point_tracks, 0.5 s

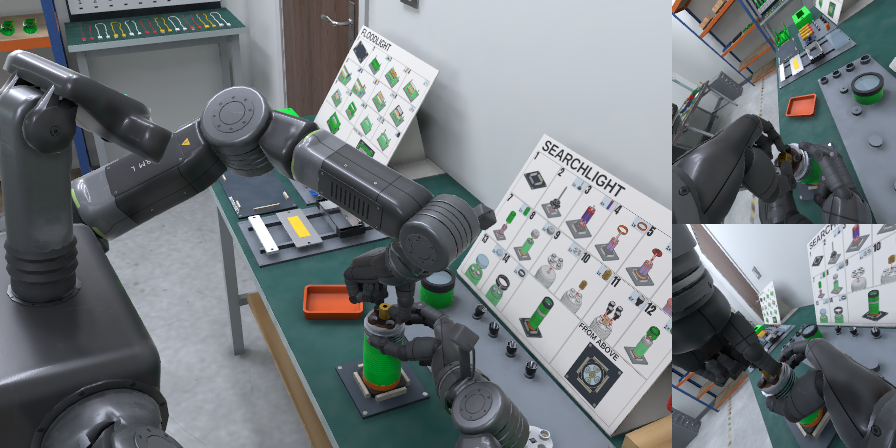R 76 153 927, -80 -7 59, 55 -46 69, 49, tips 19 16 124, 29 80 125, 5 80 125, -10 43 56, -22 42 51. L 68 126 919, 1 85 53, 61 42 -67, 7, tips 17 -30 107, 18 -61 108, 7 -45 63, -10 -43 56, -22 -42 51. Base. Camera 1533, 0 -85 -53
0: (465.0, 344.4, 0.855)
1: (375.9, 343.8, 0.903)
2: (399.7, 316.1, 0.951)
3: (0.019, 0.016, 0.124)
4: (0.029, 0.080, 0.125)
5: (0.005, 0.080, 0.125)
6: (-0.010, 0.043, 0.056)
7: (-0.022, 0.042, 0.051)
10: (385.5, 241.6, 0.855)
11: (389.3, 316.4, 0.910)
12: (376.6, 306.6, 0.928)
13: (0.017, -0.030, 0.107)
14: (0.018, -0.061, 0.108)
15: (0.007, -0.045, 0.063)
16: (-0.010, -0.043, 0.056)
17: (-0.022, -0.042, 0.051)
base: (0.000, 0.000, 0.000)

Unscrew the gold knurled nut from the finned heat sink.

0: (464.8, 347.3, 0.859)
1: (378.7, 344.1, 0.912)
2: (397.2, 322.8, 0.950)
3: (0.021, 0.064, 0.105)
4: (0.021, 0.054, 0.119)
5: (0.006, 0.054, 0.117)
6: (-0.011, 0.043, 0.056)
10: (387.0, 241.2, 0.859)
11: (379.2, 317.8, 0.910)
12: (388.2, 305.1, 0.934)
13: (0.017, -0.028, 0.106)
14: (0.017, -0.066, 0.107)
15: (0.007, -0.045, 0.069)
16: (-0.010, -0.042, 0.060)
17: (-0.021, -0.040, 0.056)
